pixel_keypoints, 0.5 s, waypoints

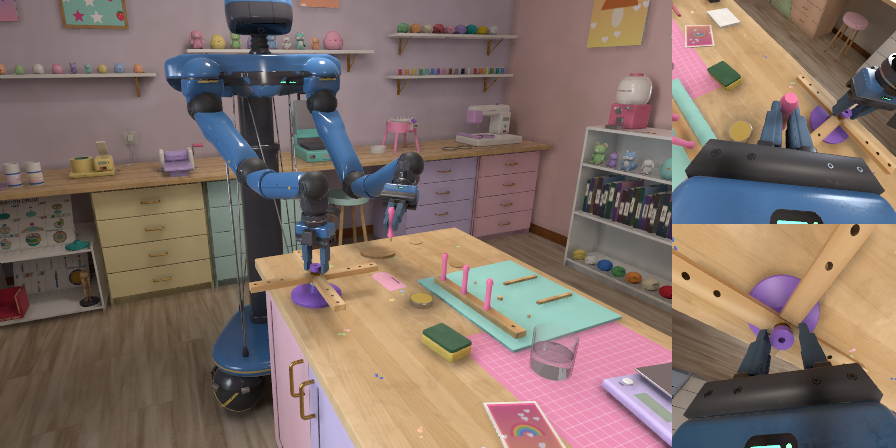R -53 114 1208, 1 95 33, 90 13 -41, 41. L 145 -1 1183, -33 77 -54, -92 -12 38, 12. Base. Camera 594, -1 -95 -33

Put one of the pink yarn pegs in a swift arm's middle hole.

R478499500471566474488557526 L565448500550497498557499502 B500500500
